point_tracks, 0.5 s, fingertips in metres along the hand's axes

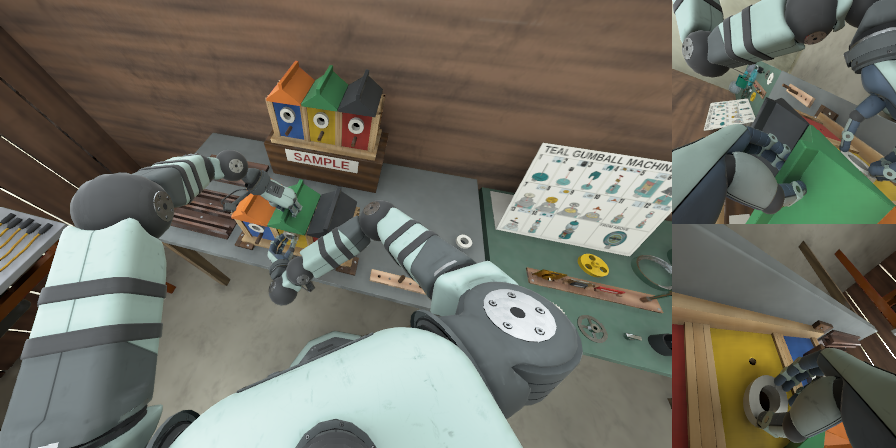R -150 51 722, 29 -77 56, -79 14 59, 34, tips 12 17 105, 18 61 106, 3 66 107, -10 54 102. L -139 -37 661, 6 37 93, -97 -21 14, 17, tips 12 -24 104, 20 -55 105, 5 -53 105, -9 -35 52. Base. Camera 1518, 0 -53 -85
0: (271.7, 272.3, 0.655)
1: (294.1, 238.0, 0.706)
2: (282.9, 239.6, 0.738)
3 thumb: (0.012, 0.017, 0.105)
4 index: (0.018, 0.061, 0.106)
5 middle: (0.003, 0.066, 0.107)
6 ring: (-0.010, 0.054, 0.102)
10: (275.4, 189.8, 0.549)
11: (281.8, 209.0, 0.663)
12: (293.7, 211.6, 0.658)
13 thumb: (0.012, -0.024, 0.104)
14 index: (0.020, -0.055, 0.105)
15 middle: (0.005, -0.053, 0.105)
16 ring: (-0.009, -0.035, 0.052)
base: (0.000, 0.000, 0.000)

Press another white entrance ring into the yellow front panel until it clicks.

0: (275.5, 266.3, 0.667)
1: (295.1, 232.8, 0.721)
2: (287.0, 234.0, 0.744)
3 thumb: (0.014, 0.022, 0.104)
5 middle: (0.004, 0.054, 0.104)
6 ring: (-0.011, 0.054, 0.102)
10: (275.6, 192.3, 0.557)
11: (283.8, 211.8, 0.670)
12: (290.9, 213.3, 0.667)
13 thumb: (0.013, -0.031, 0.102)
14 index: (0.019, -0.051, 0.104)
15 middle: (0.005, -0.050, 0.104)
base: (0.000, 0.000, 0.001)
